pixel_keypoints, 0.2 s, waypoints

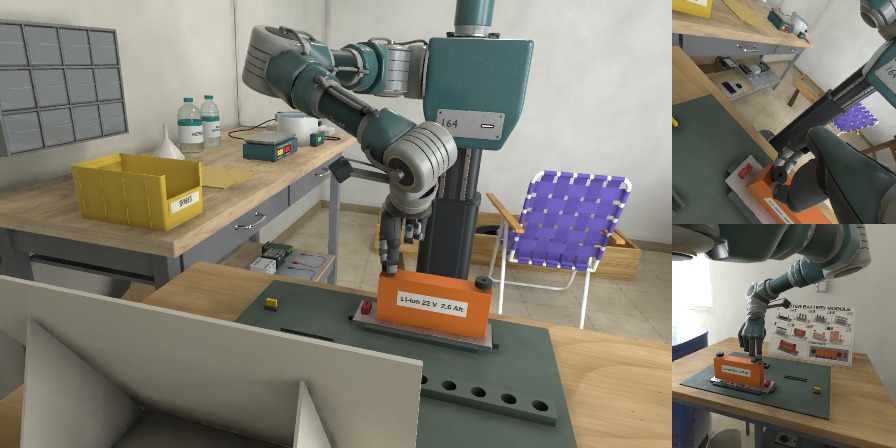R 89 61 740, -4 94 34, 6 -34 94, 17, tips 14 27 124, 24 60 126, 6 59 126, -10 41 58, -22 41 52. Base. Camera 1250, 4 -94 -35

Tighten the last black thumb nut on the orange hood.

R559449499550557512555551489t504516496i499491497m499493496r500500500l500501499 B500500500
